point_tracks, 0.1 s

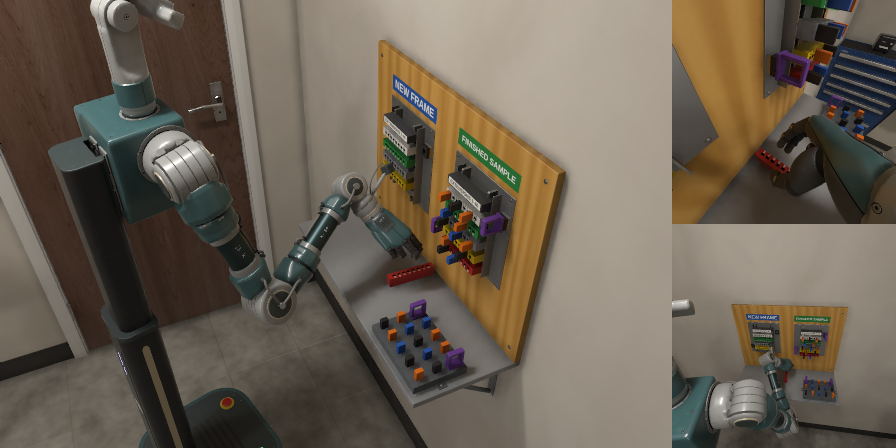R 182 58 1495, 41 52 75, 58 49 -65, 33, tips 15 22 124, 23 71 126, 6 70 125, -10 41 66, -21 39 60. Base. Camera 1974, -3 -79 -62
0: (391.8, 221.1, 1.405)
1: (401.0, 240.7, 1.513)
2: (415.1, 251.8, 1.478)
3: (0.015, 0.022, 0.124)
4: (0.023, 0.071, 0.126)
5: (0.006, 0.070, 0.125)
6: (-0.010, 0.041, 0.066)
7: (-0.021, 0.039, 0.060)
base: (0.000, 0.000, 0.000)

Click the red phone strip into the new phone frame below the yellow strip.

0: (397.5, 229.3, 1.406)
1: (403.2, 246.5, 1.518)
2: (415.9, 260.4, 1.485)
6: (-0.010, 0.040, 0.065)
7: (-0.022, 0.039, 0.059)
